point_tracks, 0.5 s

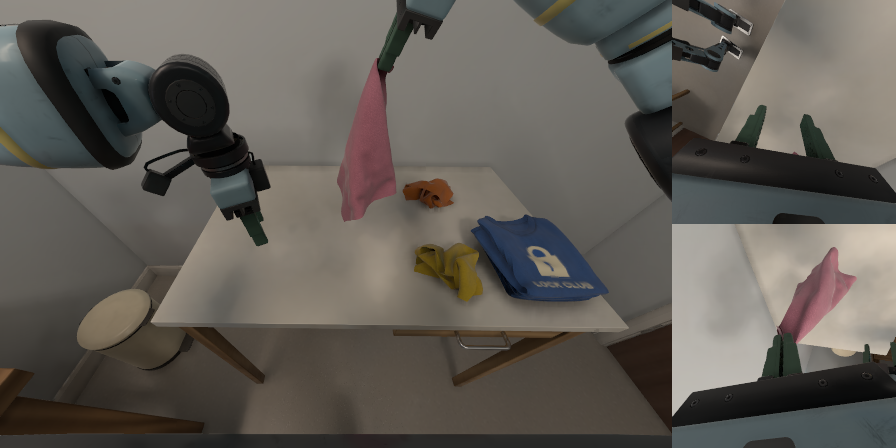R 79 -258 349, -23 26 94, -5 96 -28, 2. L -137 5 393, 9 70 71, -35 -64 68, 49. Base. Head 0 46. Camera 1293, 0 -70 -72
0: (436.3, -50.4, 0.237)
1: (385.9, 52.4, 0.352)
2: (386.0, 63.0, 0.346)
10: (227.4, 165.6, 0.308)
11: (255.0, 213.9, 0.417)
12: (259.4, 239.5, 0.370)
base: (0.000, 0.000, 0.000)
head: (0.000, 0.801)

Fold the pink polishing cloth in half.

0: (438.8, -55.1, 0.232)
1: (384.9, 51.0, 0.346)
2: (388.7, 62.5, 0.341)
10: (218.1, 164.9, 0.318)
11: (256.9, 211.0, 0.426)
12: (259.4, 235.1, 0.377)
head: (-0.001, 0.801)
